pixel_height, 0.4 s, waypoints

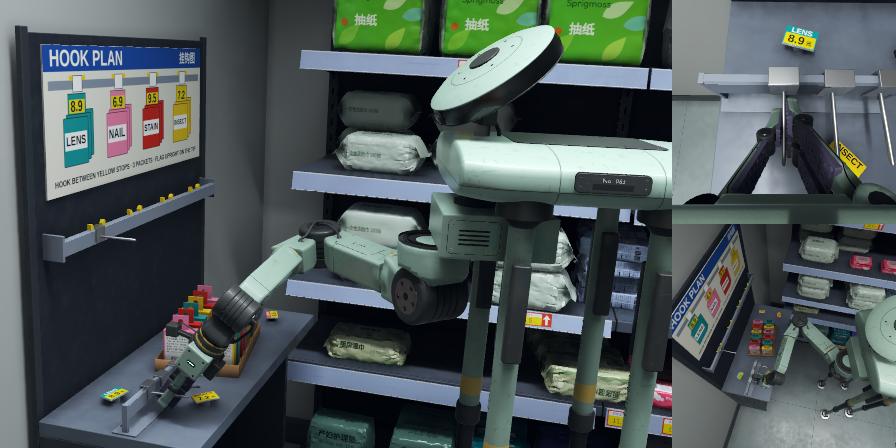R -294 678 1341, -55 82 14, 24 0 97, 3. Base. Camera 720, 1 23 97, 100 -5 0

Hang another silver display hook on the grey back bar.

R168319179500500500497 B500500500
